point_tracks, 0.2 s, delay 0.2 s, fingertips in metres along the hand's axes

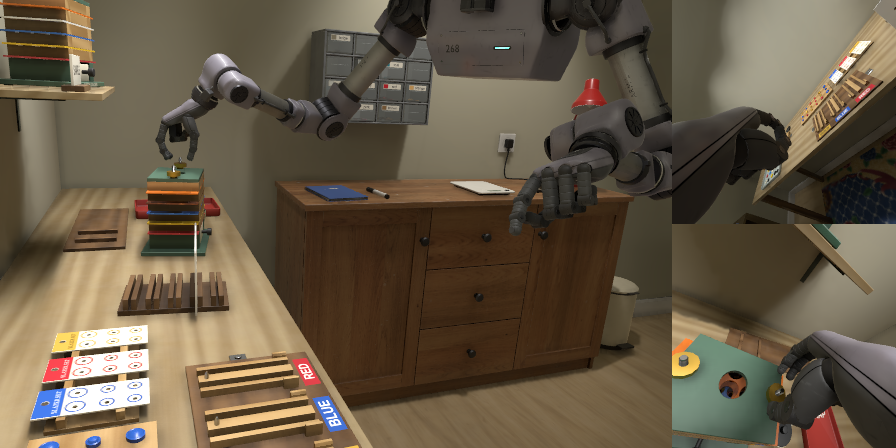R -382 -169 1286, -5 97 26, -99 -7 8, 40, tips 15 19 124, 23 74 125, 5 74 125, -11 40 66, -27 38 59. L 277 21 670, -15 95 -28, 80 28 52, 0, tips 32 -78 94, 26 -110 121, 5 -40 64, -11 -38 59, -27 -36 54. Base. Camera 396, 5 -97 -26
0: (176.6, 103.0, 1.255)
1: (189.9, 154.3, 1.284)
2: (166.0, 152.8, 1.288)
3 thumb: (0.015, 0.019, 0.124)
4 index: (0.023, 0.074, 0.125)
5 middle: (0.005, 0.074, 0.125)
6 ring: (-0.011, 0.040, 0.066)
7 little: (-0.027, 0.038, 0.059)
10: (556.6, 153.2, 0.703)
11: (558.1, 241.9, 0.675)
12: (548.8, 237.7, 0.664)
13 thumb: (0.032, -0.078, 0.094)
14 index: (0.026, -0.110, 0.121)
15 middle: (0.005, -0.040, 0.064)
16 ring: (-0.011, -0.038, 0.059)
17 little: (-0.027, -0.036, 0.054)
base: (0.000, 0.000, 0.000)

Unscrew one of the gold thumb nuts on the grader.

0: (177.0, 111.4, 1.261)
1: (190.2, 162.3, 1.289)
2: (166.4, 160.7, 1.294)
10: (556.6, 153.2, 0.703)
11: (558.1, 241.8, 0.675)
12: (548.8, 237.7, 0.665)
14 index: (0.027, -0.110, 0.121)
15 middle: (0.005, -0.040, 0.065)
